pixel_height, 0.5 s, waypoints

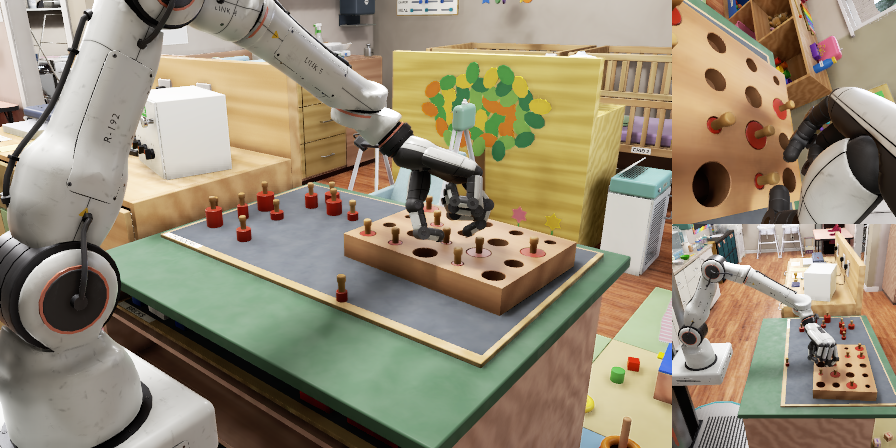R 198 393 948, 14 93 -33, 98 -8 18, 18, tips 24 38 154, 25 93 156, 9 61 98, -15 58 85, -31 57 77. Base. Camera 494, -1 35 94, 100 3 0

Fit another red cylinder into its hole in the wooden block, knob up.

R380205117500452500499t500501500i499501500m500500507r500499509l501498507 B500500500
